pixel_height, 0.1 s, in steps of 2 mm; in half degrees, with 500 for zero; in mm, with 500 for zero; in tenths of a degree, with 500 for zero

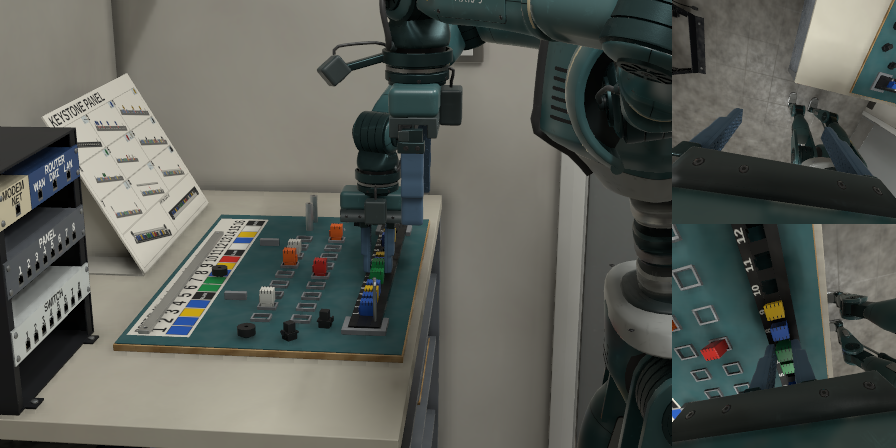R 55 563 1609, -1 100 0, 99 1 -14, 21. L 77 306 1084, 0 100 0, 14 0 99, 110. Base. Camera 1487, -1 30 96, 100 2 0

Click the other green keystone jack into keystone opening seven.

R377271455500500500479 B500500500
